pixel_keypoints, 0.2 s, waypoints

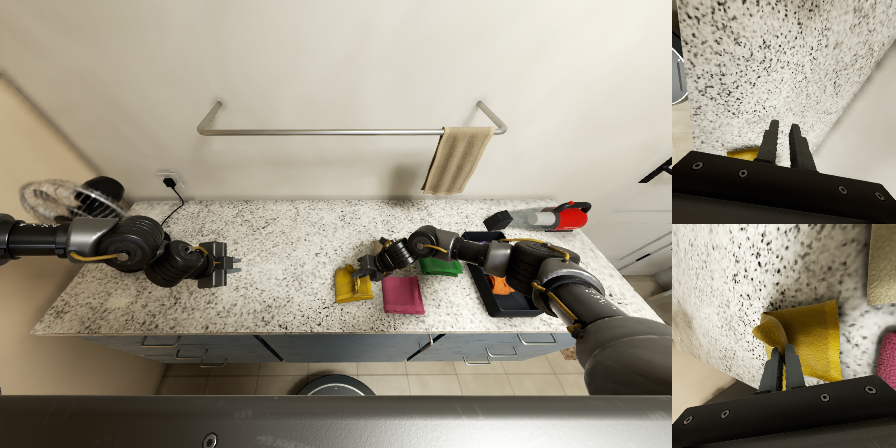R 74 183 793, -56 47 68, 83 28 49, 6. L -295 122 658, 17 20 96, -11 -97 22, 16. Base. Head 0 50. Camera 1039, 0 -64 -77

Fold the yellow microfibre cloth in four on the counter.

R549561519522576513526578507 L370559500 B500500500 E500500
